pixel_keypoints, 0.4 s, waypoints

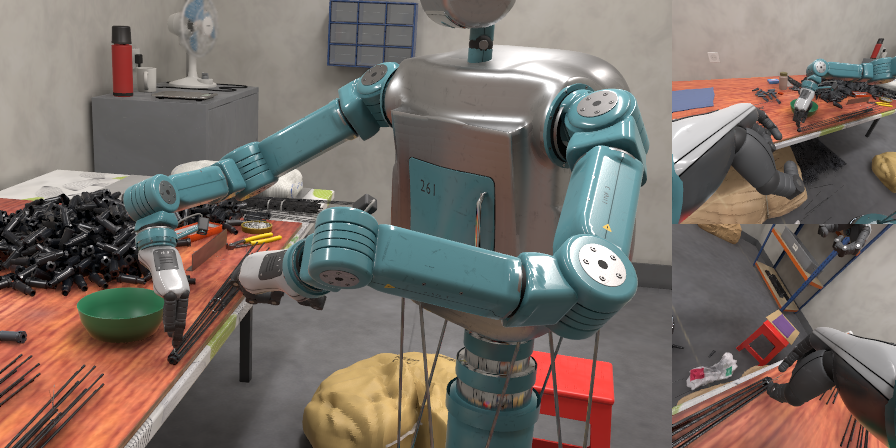R -255 174 1241, -4 96 27, 36 27 -89, 12, tips 16 28 124, 15 66 125, 6 43 74. L -67 98 1006, 12 51 85, 97 13 -21, 24, tips 16 -20 107, 16 -75 108, 6 -43 74. Camera 553, 4 -96 -26

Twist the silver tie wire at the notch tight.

R337555500343658498334668501t500500500i500500500m500500500 L429546500465617499428609500t500500500i500500500m500500500
